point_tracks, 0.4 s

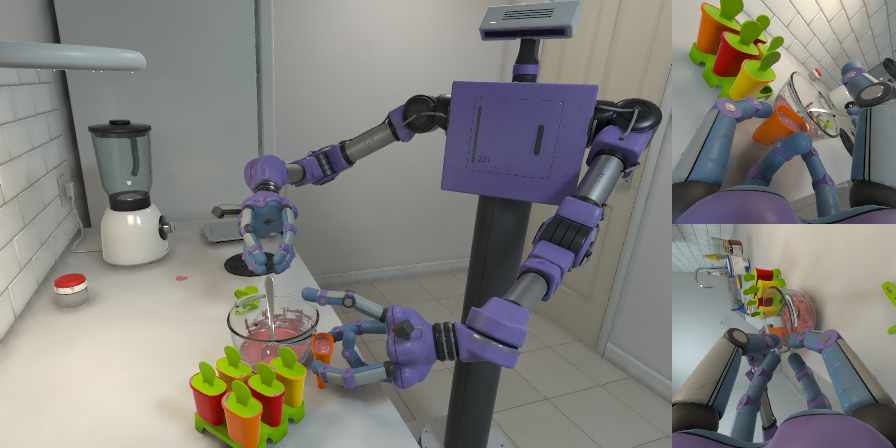R -136 78 869, 14 75 -65, 62 44 65, 25, tips 0 -22 178, 22 0 179, 0 22 178, -22 0 179. L -16 216 711, -96 16 22, -21 -94 -27, 65, tips 0 110 179, 36 0 179, 0 25 125, -36 0 179. Camera 497, 3 -95 -32
0: (266.6, 217.7, 0.946)
1: (260.7, 256.8, 0.854)
2: (276.4, 265.3, 0.883)
3: (0.000, -0.022, 0.178)
4: (0.022, 0.000, 0.179)
5: (0.000, 0.022, 0.178)
6: (-0.022, 0.000, 0.179)
10: (396.5, 344.9, 0.685)
11: (319.7, 329.6, 0.699)
12: (330.9, 373.0, 0.723)
13: (0.000, 0.110, 0.179)
14: (0.036, 0.000, 0.179)
15: (0.000, 0.025, 0.125)
16: (-0.036, 0.000, 0.179)

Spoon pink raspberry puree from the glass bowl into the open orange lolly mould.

0: (267.0, 229.5, 0.941)
1: (261.3, 270.1, 0.849)
2: (277.1, 278.2, 0.878)
5: (0.000, 0.023, 0.178)
6: (-0.023, 0.000, 0.179)
10: (396.3, 344.9, 0.685)
11: (319.5, 329.7, 0.700)
12: (330.8, 373.0, 0.723)
14: (0.036, 0.000, 0.178)
15: (0.000, 0.025, 0.126)
16: (-0.034, 0.001, 0.178)
